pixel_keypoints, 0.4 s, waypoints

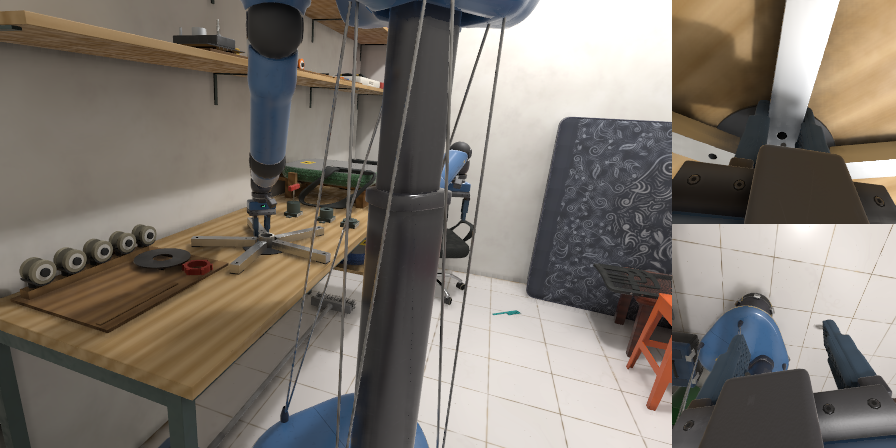R 409 -29 1415, -5 96 28, 100 6 -1, 76. L -271 33 1445, -6 96 28, 91 -6 40, 30. Base. Camera 483, 5 -96 -29

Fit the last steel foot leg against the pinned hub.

R618437500 L425467501434514503416516500 B500500500
